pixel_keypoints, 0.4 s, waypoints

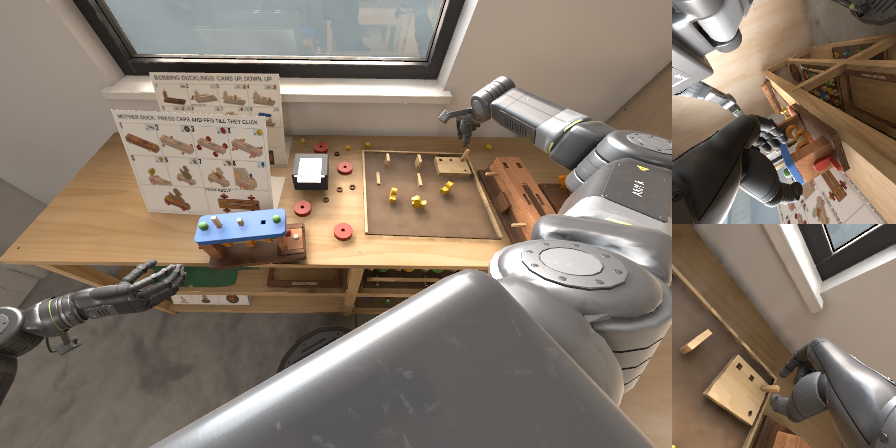R 427 -284 754, 33 53 78, 0 -83 56, 15, tips 15 26 124, 15 68 125, 7 43 74, -10 40 66, -21 39 60. L -391 105 513, 25 -59 76, -95 -31 7, 59, tips 15 -10 124, 22 -84 125, 4 -84 125, -12 -85 122, -27 -86 109. Base. Head -27 55. Camera 604, 1 -55 -83

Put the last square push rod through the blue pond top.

R639330559635380556633373547t500501499i500500500m500500500r500500500l500500500 L277638500313558501347576500t500499501i500501500m500500500r500500500l500500500 B500500500 E500500
